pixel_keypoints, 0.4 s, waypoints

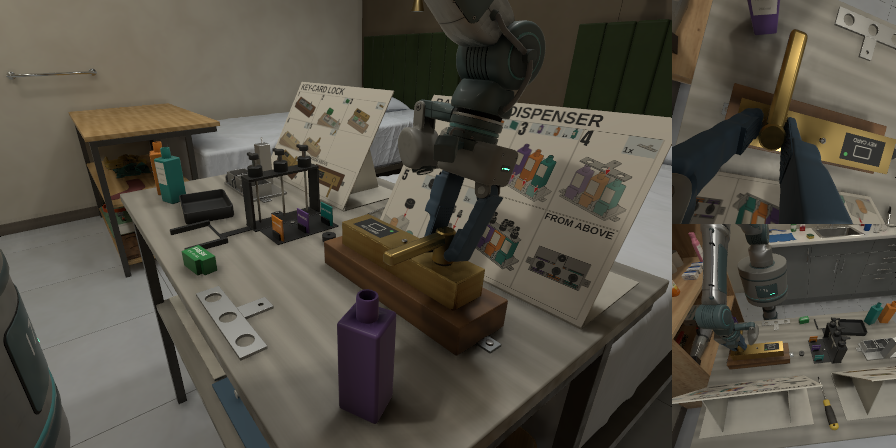R 136 29 548, -24 93 28, -56 -37 74, 27. Camera 357, -2 -91 -40

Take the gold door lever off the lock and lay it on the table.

R627386492603519511593511475
